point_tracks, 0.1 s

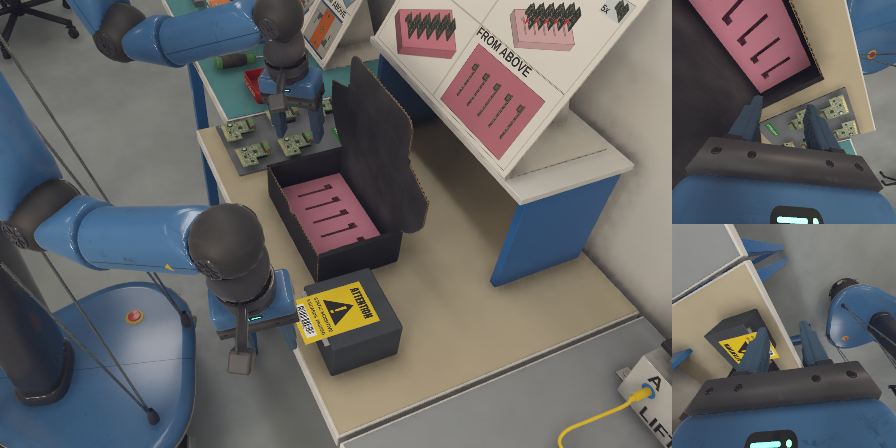R -85 152 776, 11 60 79, -97 23 -4, 43. L -63 -163 1051, 9 64 76, -95 -18 26, 58. Base. Camera 794, 4 -69 -72
0: (248.5, 292.8, 0.681)
1: (292.7, 334.6, 0.777)
2: (245.2, 346.0, 0.774)
10: (288.4, 73.0, 0.959)
11: (278.3, 126.8, 1.061)
12: (319.9, 132.9, 1.041)
base: (0.000, 0.000, 0.000)

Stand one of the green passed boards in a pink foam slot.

0: (264.1, 263.4, 0.704)
1: (297.1, 304.4, 0.803)
2: (273.8, 306.1, 0.806)
10: (279.7, 74.8, 0.968)
11: (279.8, 120.0, 1.082)
12: (311.8, 136.1, 1.044)
